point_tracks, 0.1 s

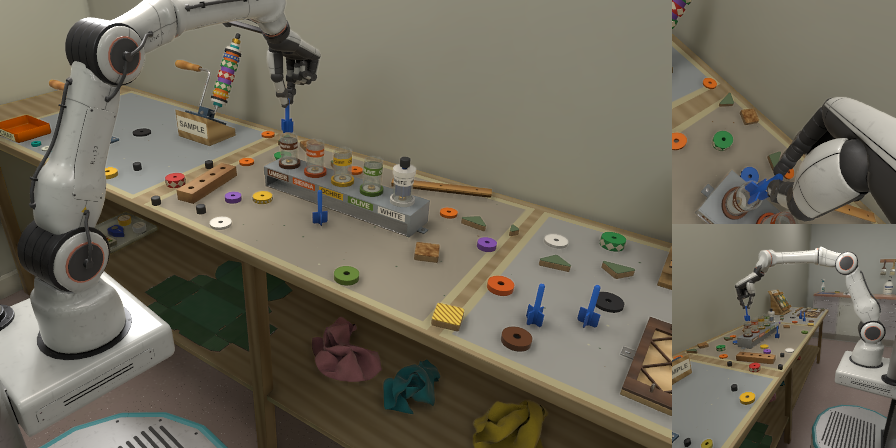R -125 -329 1492, -2 86 50, 45 -44 78, 0, tips 21 51 176, 23 78 178, 9 64 90, -14 60 80, -31 59 72. Base. Camera 1518, 1 -86 -50
0: (286.0, 50.2, 1.432)
1: (285.1, 98.0, 1.485)
2: (289.1, 96.0, 1.500)
3: (0.021, 0.051, 0.176)
4: (0.023, 0.078, 0.178)
5: (0.009, 0.064, 0.090)
6: (-0.014, 0.060, 0.080)
7: (-0.031, 0.059, 0.072)
base: (0.000, 0.000, 0.000)

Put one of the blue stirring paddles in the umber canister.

0: (287.5, 52.7, 1.433)
1: (287.0, 100.4, 1.486)
2: (291.1, 98.2, 1.502)
3: (0.023, 0.062, 0.172)
4: (0.025, 0.065, 0.174)
5: (0.009, 0.064, 0.089)
6: (-0.015, 0.060, 0.079)
7: (-0.030, 0.059, 0.072)
